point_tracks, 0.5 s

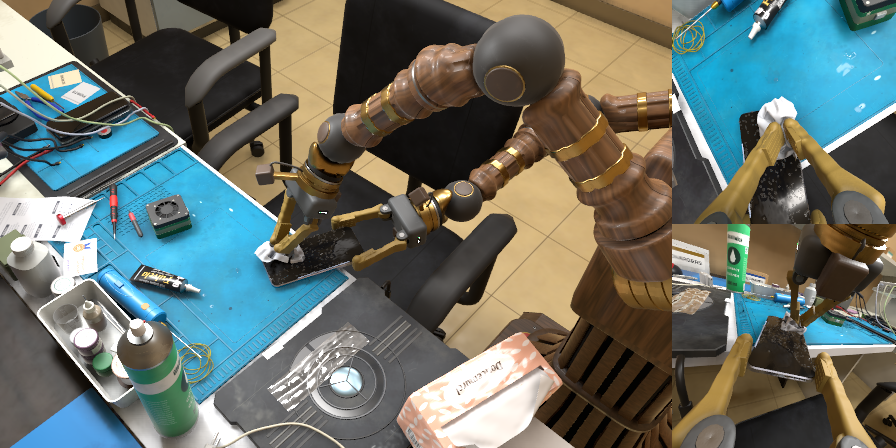R 24 29 998, -92 33 -19, -38 -70 61, 76. L -87 30 971, -46 74 49, -44 -67 59, 2. Camera 783, 2 -66 -75
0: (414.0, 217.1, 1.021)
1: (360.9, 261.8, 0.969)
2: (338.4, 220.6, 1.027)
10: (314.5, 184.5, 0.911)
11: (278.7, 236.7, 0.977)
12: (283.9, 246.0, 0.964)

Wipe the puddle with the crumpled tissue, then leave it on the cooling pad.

0: (414.1, 217.0, 1.021)
1: (360.7, 261.4, 0.969)
2: (338.6, 220.9, 1.026)
10: (355.7, 173.4, 0.929)
11: (317.5, 224.7, 0.995)
12: (324.0, 235.1, 0.980)
